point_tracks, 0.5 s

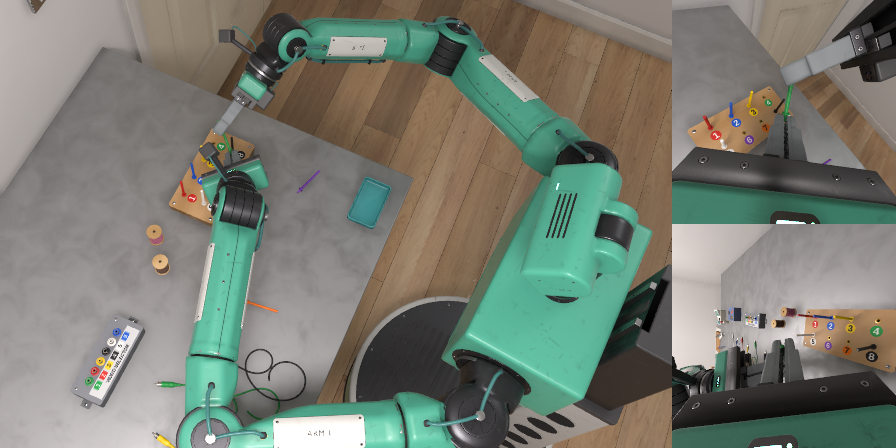R -217 -182 1437, -62 75 25, -4 -35 94, 4. L -196 -125 1451, -16 -49 86, 94 -33 -1, 3. Camera 1457, 8 -38 -92
0: (257.2, 75.5, 1.408)
1: (219.0, 127.7, 1.426)
2: (220.3, 124.8, 1.448)
10: (234.9, 185.3, 1.348)
11: (237.3, 155.2, 1.451)
12: (226.1, 159.2, 1.451)

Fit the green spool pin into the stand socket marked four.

0: (257.5, 74.9, 1.407)
1: (219.3, 126.8, 1.427)
2: (220.3, 124.4, 1.446)
10: (234.8, 185.4, 1.348)
11: (241.9, 153.6, 1.451)
12: (221.3, 160.8, 1.451)
